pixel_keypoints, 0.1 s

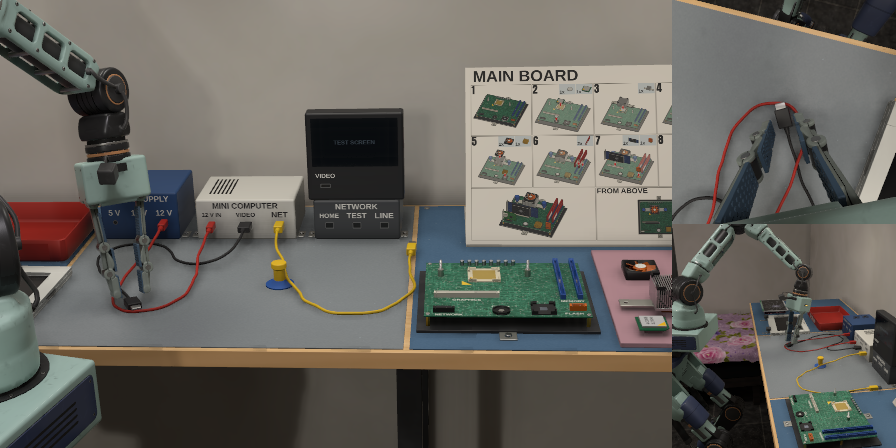R -307 84 1658, 14 98 13, -91 17 -38, 30. Camera 682, -4 -94 -35

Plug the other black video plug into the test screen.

R281469501310583501277593501
